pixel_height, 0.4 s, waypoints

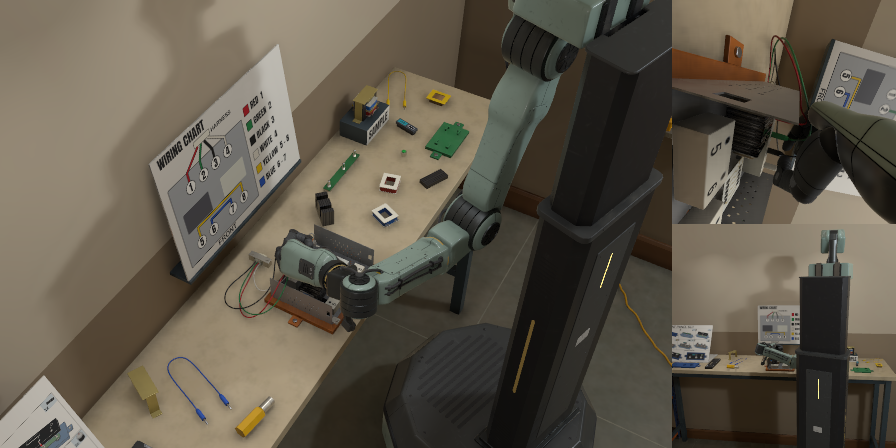R -58 1393 1245, 8 41 91, -99 -7 12, 1, tips 21 42 128, 24 72 130, 8 53 89, -14 48 79. Base. Camera 1472, 0 73 69, 100 0 0

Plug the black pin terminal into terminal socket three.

R306234116498501500503t502497500i500502500m500500500r500500500 B500500500
